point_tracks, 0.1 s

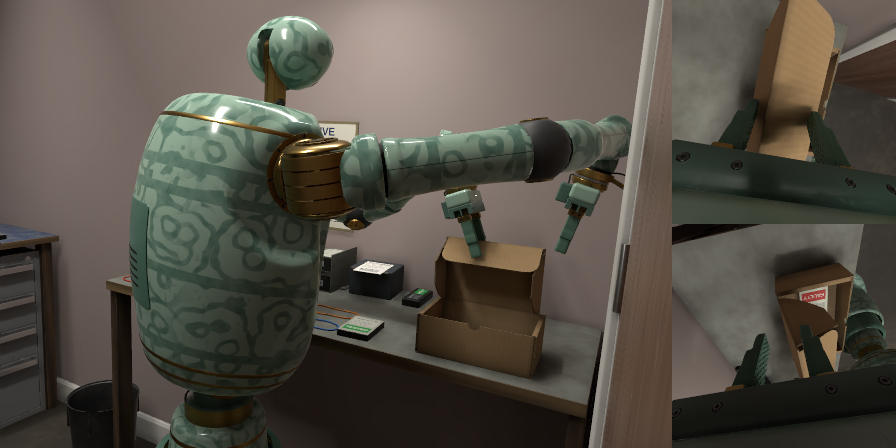R 437 40 1017, -28 92 27, -45 13 -89, 36. L 288 52 1062, 27 96 -7, -46 6 -89, 56. Base. Camera 410, 5 -99 -16
0: (587.2, 184.9, 0.984)
1: (562.9, 241.3, 1.042)
2: (561.0, 245.9, 0.992)
10: (461.3, 191.6, 1.070)
11: (473.9, 250.7, 1.028)
12: (482.2, 246.8, 1.095)
base: (0.000, 0.000, 0.000)

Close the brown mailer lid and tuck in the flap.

0: (592.0, 167.3, 0.978)
1: (569.8, 225.8, 1.033)
2: (568.3, 229.8, 0.984)
10: (456.6, 199.3, 1.041)
11: (470.9, 261.5, 1.011)
12: (479.6, 252.5, 1.077)
